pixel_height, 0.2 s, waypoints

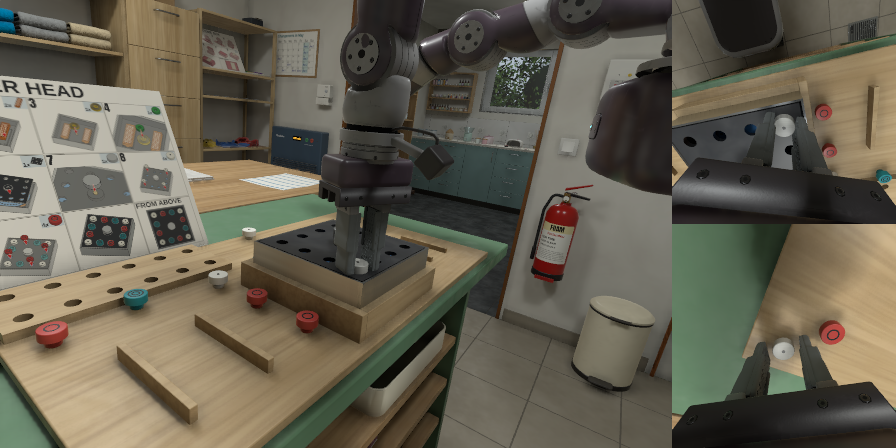R 46 225 901, -10 100 1, -3 0 -100, 38. L 42 169 428, 1 100 1, -87 1 -49, 24. Base. Camera 262, 3 28 96, 100 -9 0

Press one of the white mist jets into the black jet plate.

R345207036 L357258093500500500488
